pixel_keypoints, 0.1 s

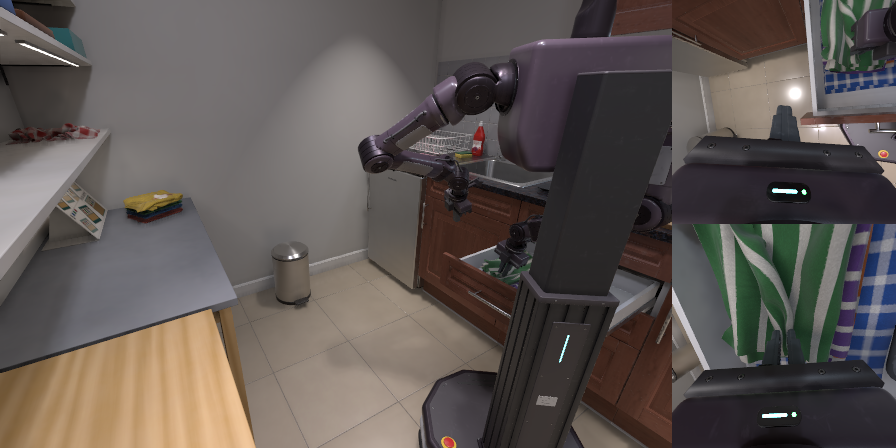R 668 190 1289, -2 79 61, 46 55 -70, 9. L 476 -22 1270, 24 65 72, 30 66 -69, 0. Base. Camera 1356, -2 -92 -39

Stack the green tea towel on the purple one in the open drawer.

R674535502663567499666571505 L620458500621494497616487503 B500500500
